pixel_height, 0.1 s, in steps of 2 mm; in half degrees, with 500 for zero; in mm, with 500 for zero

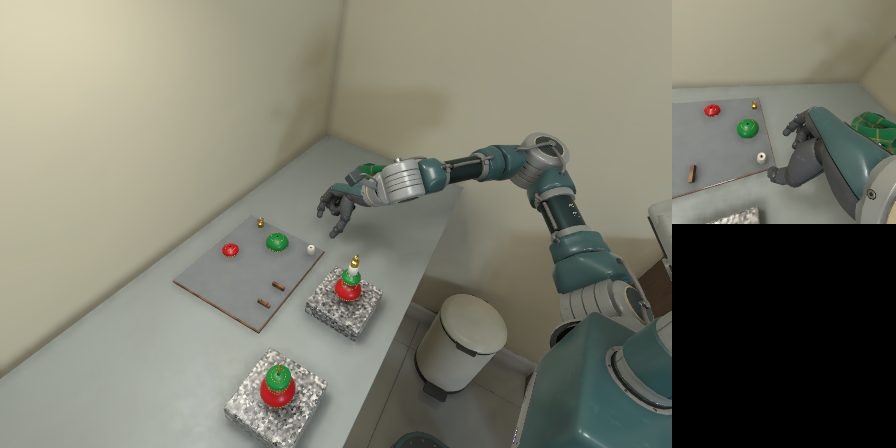R 55 544 608, -36 92 -18, -44 0 90, 37, tips 15 11 125, 15 82 125, 7 43 74, -10 40 66, -21 39 59. Camera 1429, 9 67 74, 99 -14 0

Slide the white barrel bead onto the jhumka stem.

R322229430500500500499t500500500m500500500r500500500l500500500
